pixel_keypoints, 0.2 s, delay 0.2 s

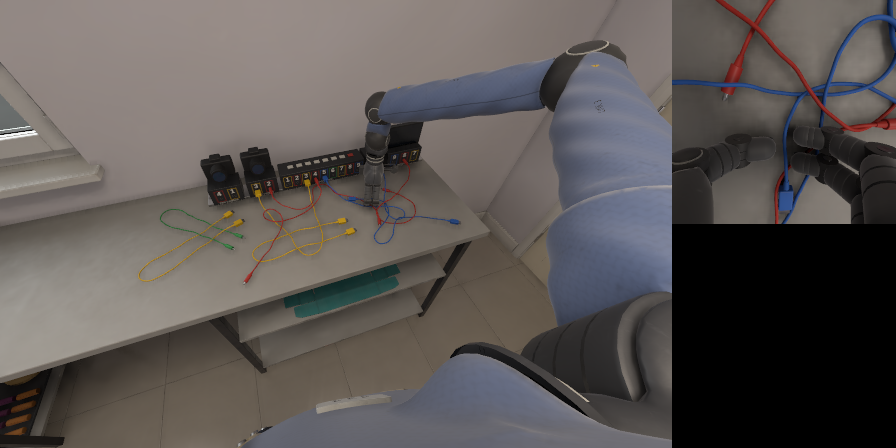R 134 -99 1022, 1 66 75, -7 75 -66, 16, tips 0 -20 158, 15 19 160, -15 18 160. Base. Head -19 49. Camera 714, 0 -65 -76

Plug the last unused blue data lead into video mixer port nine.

R536425502533458498533465506t500500500i500500500m500500500 B500500500
